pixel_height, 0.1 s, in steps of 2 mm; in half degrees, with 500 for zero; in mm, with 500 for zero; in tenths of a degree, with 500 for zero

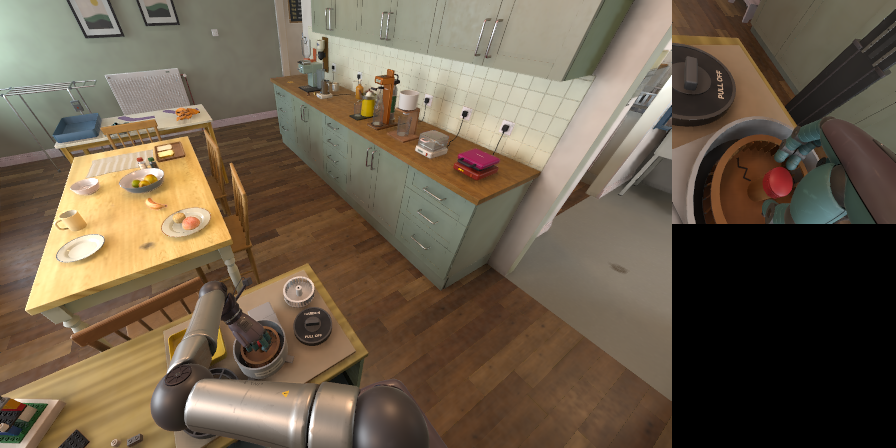R -256 880 421, 1 100 1, 86 0 -51, 40, tips 15 19 124, 24 74 125, 6 75 125, -10 40 66, -21 39 59. Base. Camera 1764, 0 65 76, 100 0 0

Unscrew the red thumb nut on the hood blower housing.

R258340442499566502499t500500500i500500500m500500500r500500500l500500499 B500500500
